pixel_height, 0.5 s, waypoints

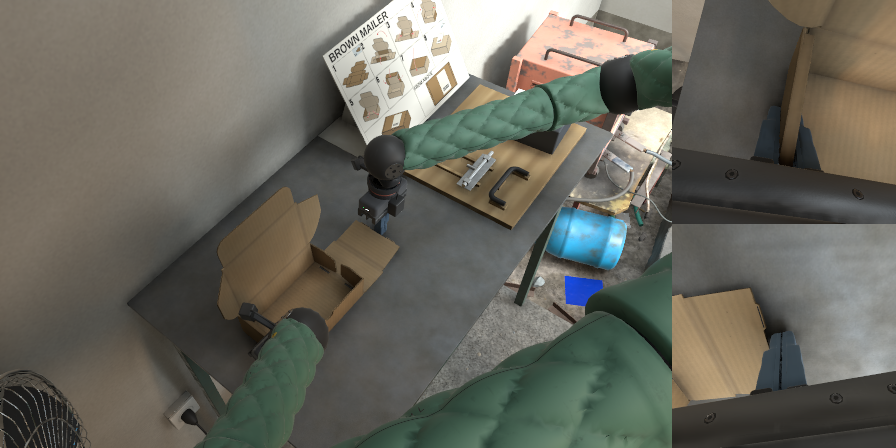R 39 1026 785, -5 100 -6, 64 8 77, 0. L -195 1022 508, -43 83 34, 64 2 76, 10. Camera 1041, -5 79 61, 100 6 0

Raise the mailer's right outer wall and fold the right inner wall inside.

R375225035500500500505 L266344009500499503499
